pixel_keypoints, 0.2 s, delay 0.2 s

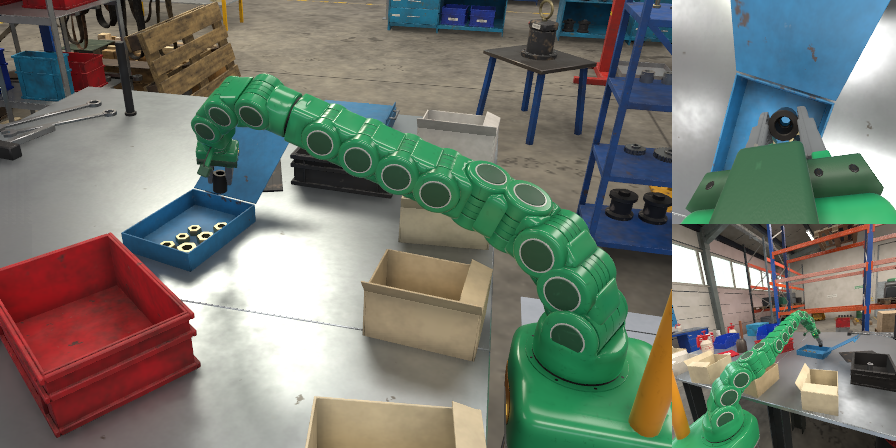R -289 -116 1538, -10 55 83, 99 8 6, 35. Camera 1688, 1 -87 -49

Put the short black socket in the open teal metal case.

R379394505379440506387441504
